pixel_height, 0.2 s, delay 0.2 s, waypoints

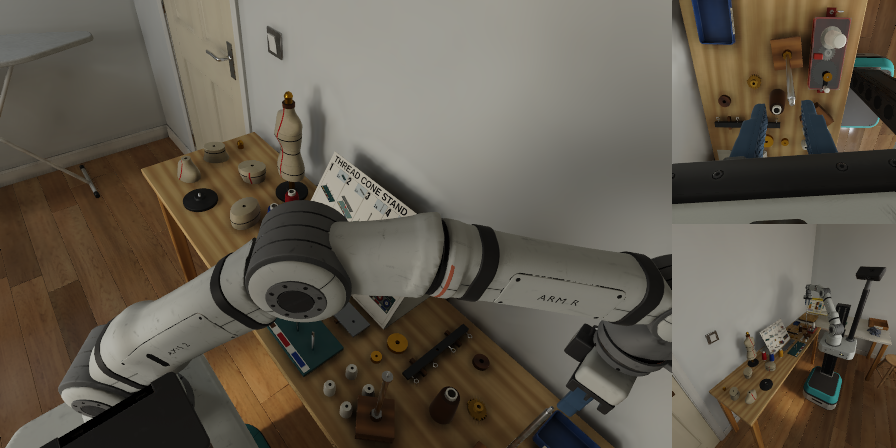R 352 533 235, 0 100 0, -72 0 -70, 32. Base. Camera 919, 3 69 72, 100 -5 0

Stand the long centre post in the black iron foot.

R563398372 B500500501
